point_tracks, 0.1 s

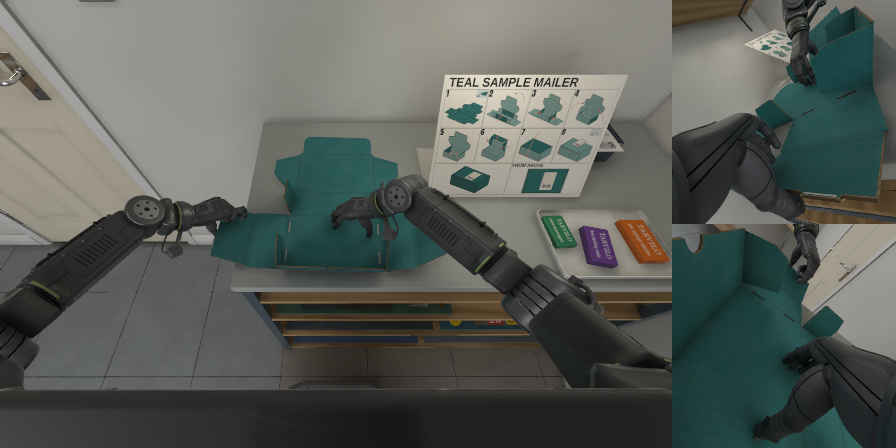R 42 14 744, -2 53 85, -95 -28 16, 76, tips 13 -4 104, 18 85 106, 3 85 105, -10 86 102, -23 84 88. L -249 6 729, 25 38 89, -80 60 -3, 25, tips 13 -13 90, 13 -65 91, 5 -37 62, -8 -34 56, -18 -33 51. Base. Head 0 57. Camera 647, 0 -54 -84
0: (355.0, 200.4, 0.642)
1: (369.9, 234.2, 0.736)
2: (333.4, 223.3, 0.751)
3: (0.013, -0.004, 0.104)
4: (0.018, 0.085, 0.106)
5: (0.003, 0.085, 0.105)
6: (-0.010, 0.086, 0.102)
7: (-0.023, 0.084, 0.088)
10: (202.8, 204.1, 0.622)
11: (226.9, 230.8, 0.728)
12: (241.7, 219.9, 0.730)
13: (0.013, -0.013, 0.090)
14: (0.013, -0.065, 0.091)
15: (0.005, -0.037, 0.062)
16: (-0.008, -0.034, 0.056)
17: (-0.018, -0.033, 0.051)
base: (0.000, 0.000, 0.000)
head: (-0.001, 1.000)

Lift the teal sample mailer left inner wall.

0: (354.1, 202.5, 0.650)
1: (369.8, 236.1, 0.743)
2: (333.5, 225.4, 0.760)
3: (0.014, -0.003, 0.104)
5: (0.002, 0.089, 0.106)
6: (-0.010, 0.085, 0.102)
7: (-0.024, 0.085, 0.088)
10: (207.2, 190.6, 0.584)
11: (232.6, 220.7, 0.691)
12: (248.3, 209.6, 0.691)
13: (0.014, -0.013, 0.091)
15: (0.005, -0.037, 0.063)
head: (0.000, 1.000)
